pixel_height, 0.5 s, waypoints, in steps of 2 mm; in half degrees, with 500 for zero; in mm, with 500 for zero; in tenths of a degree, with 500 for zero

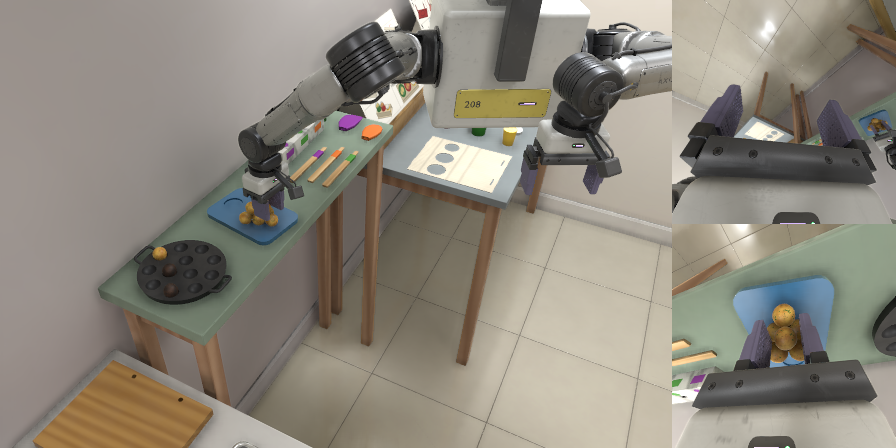R -150 804 1039, 0 100 0, -59 0 -81, 37. L 363 563 794, 0 100 0, -100 0 -2, 94. Base. Camera 1793, 0 63 77, 100 0 0

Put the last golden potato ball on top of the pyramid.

R262198510500500500500 B500500500
